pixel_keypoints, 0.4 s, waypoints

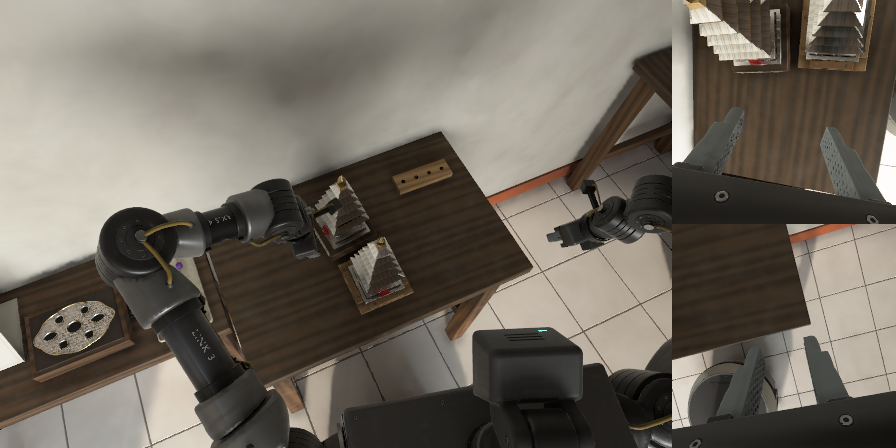R 524 24 1161, -12 15 98, 93 -32 16, 36. L -57 29 1114, 15 18 97, 25 94 -21, 70. Base. Camera 2095, -2 -47 -88

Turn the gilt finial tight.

done
